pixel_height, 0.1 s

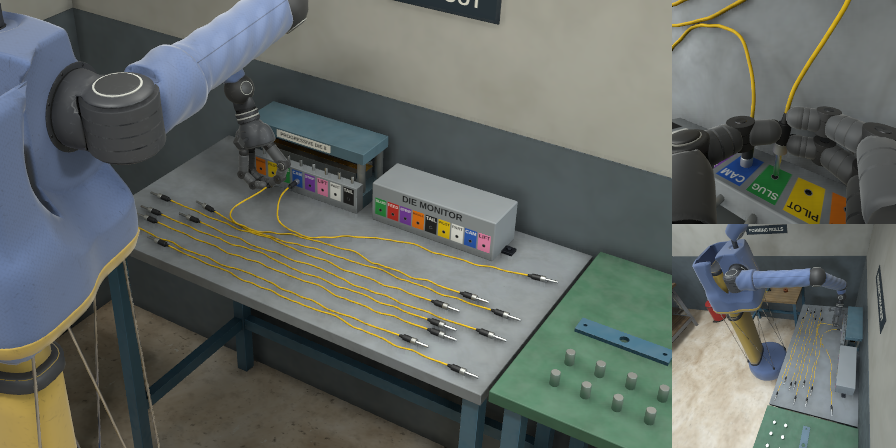R -175 1372 2289, 28 91 -30, -82 39 41, 4, tips 0 -14 157, 15 11 159, -15 13 160. Base. Camera 1414, 0 55 84, 100 0 0

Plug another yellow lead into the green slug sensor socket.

R270187038500501499496t500517489i500486492m500483491 B500500500
